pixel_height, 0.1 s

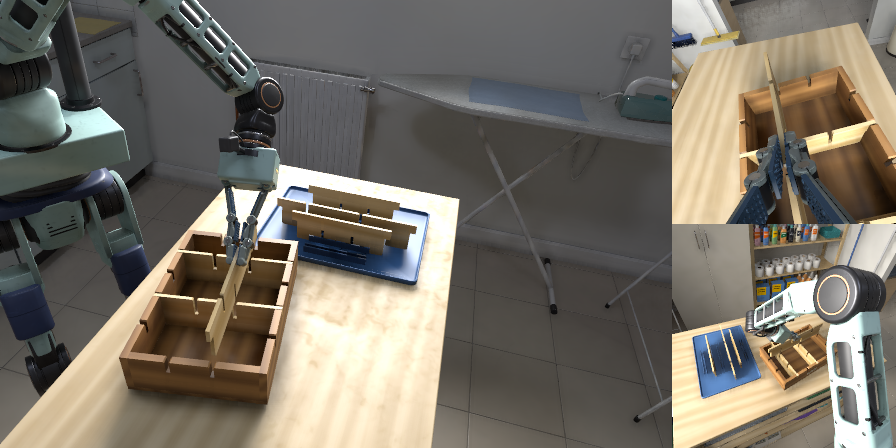R -130 542 648, -6 69 -72, -100 0 8, 5. Base. Camera 699, 4 59 81, 100 -7 0

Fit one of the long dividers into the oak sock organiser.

R237254155500500500495 B500500500
